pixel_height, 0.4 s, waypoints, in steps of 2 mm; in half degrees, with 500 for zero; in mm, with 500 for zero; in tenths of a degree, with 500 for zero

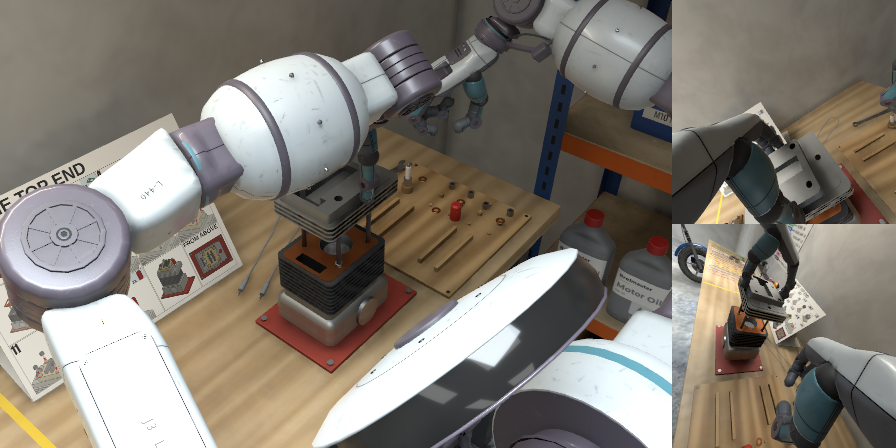R 177 738 1116, -1 100 1, -99 -1 -15, 13, tips 24 34 133, 26 82 135, 9 54 93. L -8 683 918, -1 100 1, 76 2 -65, 94, tips 22 -2 153, 30 -116 155, 5 -116 155. Base. Camera 1786, -1 65 76, 100 1 0

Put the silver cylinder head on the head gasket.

R444131524500500500501t500499500i500501500m500500500 L336177550500500500486t502466498i500521501m500512499 B500500500
